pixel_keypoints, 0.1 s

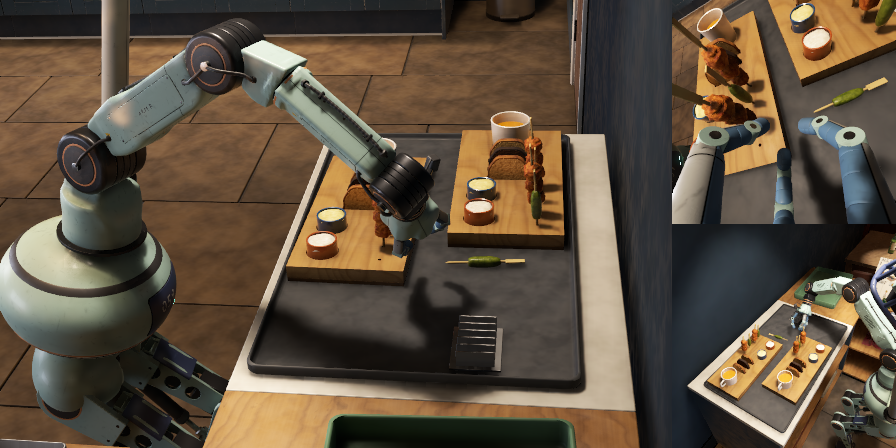R 135 10 1829, 14 27 95, 55 78 -30, 38, tips 0 -27 146, 24 13 147, -23 14 146. Base. Camera 1837, -7 -87 -50

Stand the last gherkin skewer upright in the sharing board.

R591460506584490503598527500t500500500i499500500m500499500 B500500500
